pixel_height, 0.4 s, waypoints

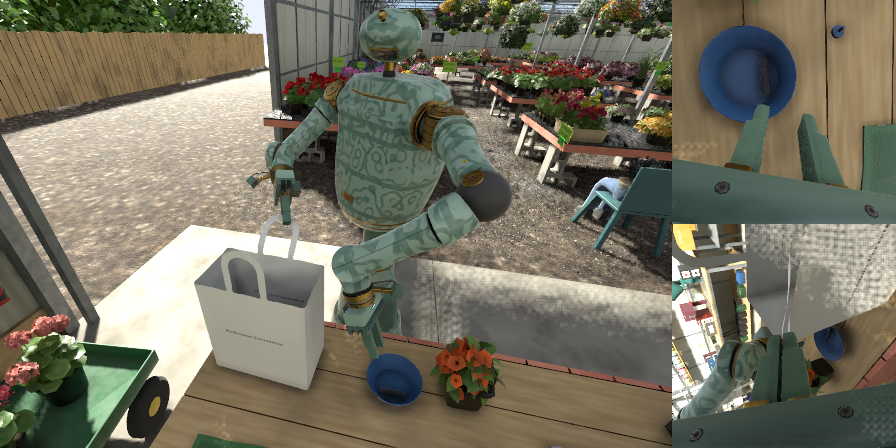R -118 419 696, 17 53 -83, -22 85 49, 1. L 108 609 457, 31 90 -29, -45 -13 -89, 27. Camera 777, 1 52 85, 100 -3 0

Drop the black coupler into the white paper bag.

R286218359500500500499 L393381051502497475500
